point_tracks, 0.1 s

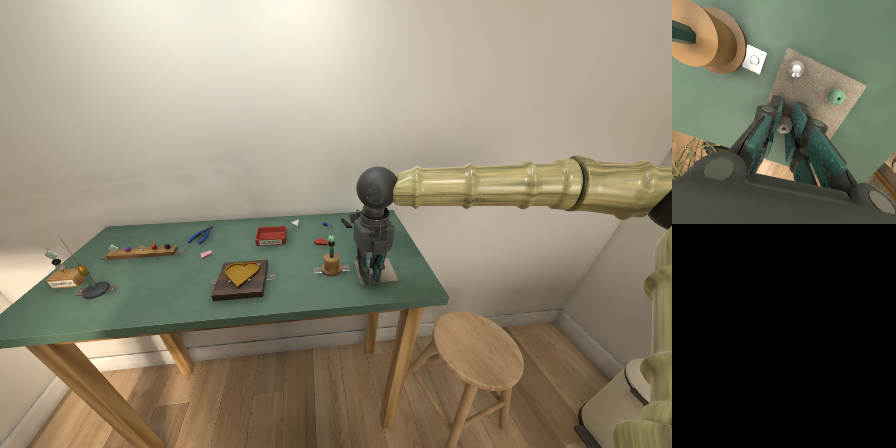R 85 122 645, 0 85 53, 97 -12 19, 15. Camera 468, 0 -85 -53
0: (372.3, 231.6, 0.582)
1: (362.0, 272.1, 0.642)
2: (375.2, 270.0, 0.649)

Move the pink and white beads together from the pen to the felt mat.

0: (372.1, 231.7, 0.583)
1: (359.2, 272.5, 0.641)
2: (377.6, 269.6, 0.650)
